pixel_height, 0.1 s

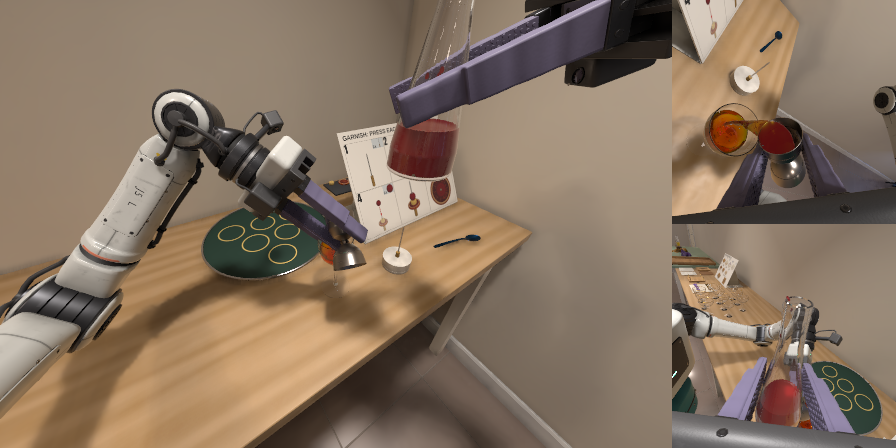R 64 30 221, -90 42 8, 9 0 100, 48. L 19 233 277, 75 66 -6, 60 -71 -36, 44. Base. Head 3 36. Camera 419, 0 59 80, 100 0 0

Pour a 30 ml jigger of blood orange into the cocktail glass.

R408099389500500500490 L347237185478499494490 B500500500
